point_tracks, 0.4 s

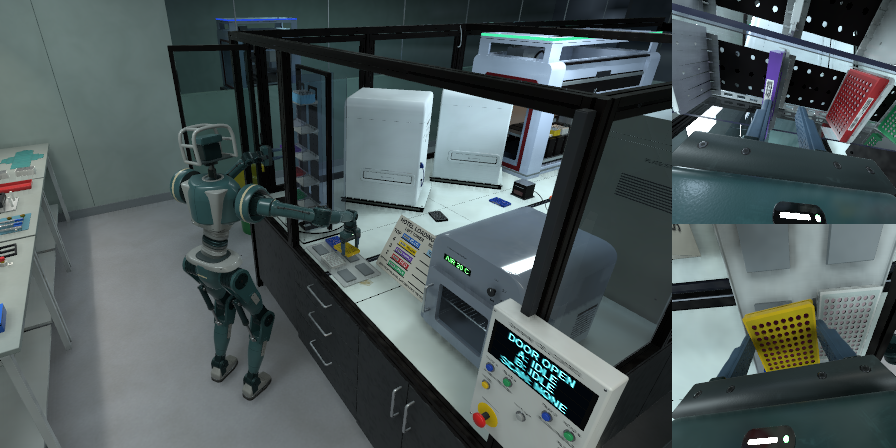R 76 140 2228, 0 88 48, -79 29 -54, 82. L -318 -418 2411, 87 -23 44, 0 88 48, 34. Base. Camera 1254, 0 -88 -48
0: (349.4, 229.5, 2.171)
1: (356.1, 245.7, 2.256)
2: (341.7, 251.8, 2.200)
10: (261.7, 155.3, 2.359)
11: (281.3, 156.4, 2.424)
12: (280.7, 147.5, 2.398)
base: (0.000, 0.000, 0.000)

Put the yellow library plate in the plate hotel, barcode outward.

0: (338.1, 229.1, 2.171)
1: (342.7, 244.7, 2.262)
2: (333.1, 252.1, 2.194)
10: (265.8, 154.6, 2.369)
11: (285.2, 155.7, 2.434)
12: (284.7, 146.9, 2.408)
